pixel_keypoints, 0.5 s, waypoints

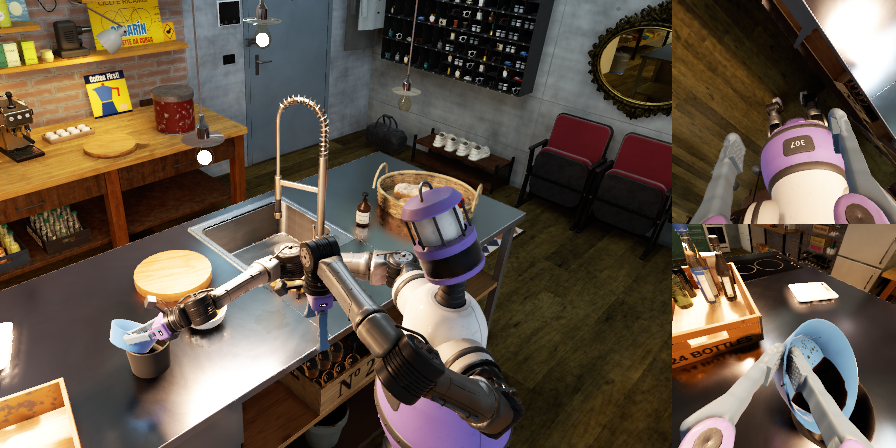R -540 299 1430, -91 38 14, 0 -36 93, 2. L -45 242 1257, -5 86 51, -29 -50 82, 100. Camera 1190, 5 -86 -51

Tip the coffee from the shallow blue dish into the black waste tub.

R341639510298663505300659500 L482592500
